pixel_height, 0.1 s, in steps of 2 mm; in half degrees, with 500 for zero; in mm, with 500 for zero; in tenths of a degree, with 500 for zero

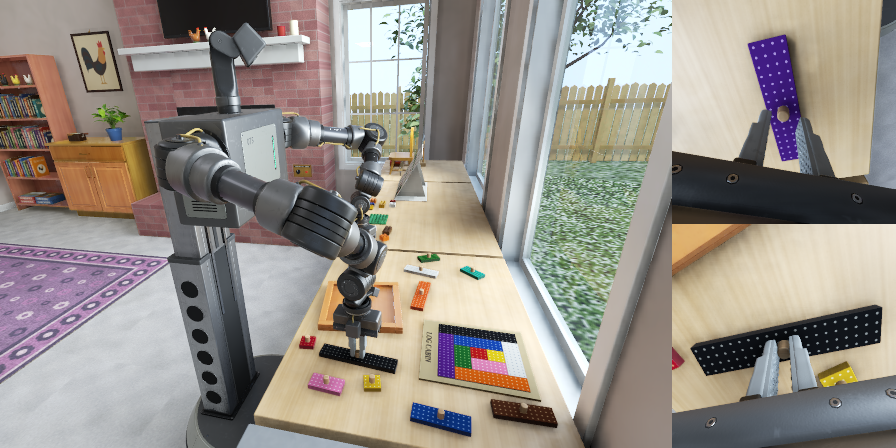R 31 634 710, 0 100 0, 94 0 -34, 12. L 71 609 1211, 0 100 1, -79 -1 61, 28. Base. Camera 1382, -1 37 93, 100 4 0

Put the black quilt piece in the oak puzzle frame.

R357349375500500500488 B500500500
